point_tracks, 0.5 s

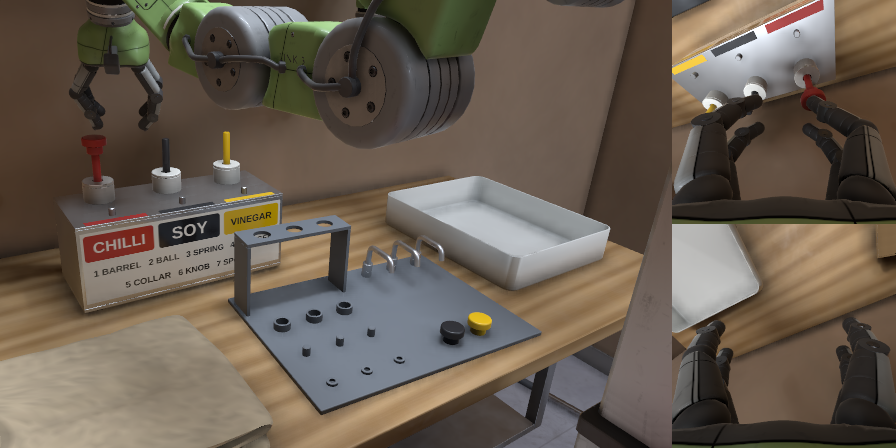R 57 -252 1232, -7 92 39, -97 2 -22, 126, tips 18 -74 147, 18 74 147, -18 74 147, -18 -74 147. L -322 -164 890, -15 75 65, -97 3 -26, 48, tips 18 32 146, 18 -32 147, -18 -32 147, -18 32 146. Base. Camera 501, 6 -92 -39
0: (367.2, 41.7, 1.186)
1: (395.7, 102.4, 1.248)
2: (327.8, 100.9, 1.216)
3: (0.018, -0.074, 0.147)
4: (0.018, 0.074, 0.147)
5: (-0.018, 0.074, 0.147)
6: (-0.018, -0.074, 0.147)
10: (112.6, 37.8, 0.812)
11: (95.9, 113.5, 0.881)
12: (144.1, 114.1, 0.899)
13: (0.018, 0.032, 0.146)
14: (0.018, -0.032, 0.147)
15: (-0.018, -0.032, 0.147)
16: (-0.018, 0.032, 0.146)
base: (0.000, 0.000, 0.000)

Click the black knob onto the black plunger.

0: (367.8, 41.5, 1.185)
1: (396.2, 102.3, 1.248)
2: (328.3, 100.8, 1.215)
10: (190.6, 66.5, 0.798)
11: (171.5, 139.8, 0.873)
12: (218.9, 141.3, 0.883)
14: (0.018, -0.032, 0.146)
15: (-0.018, -0.031, 0.147)
16: (-0.018, 0.031, 0.147)
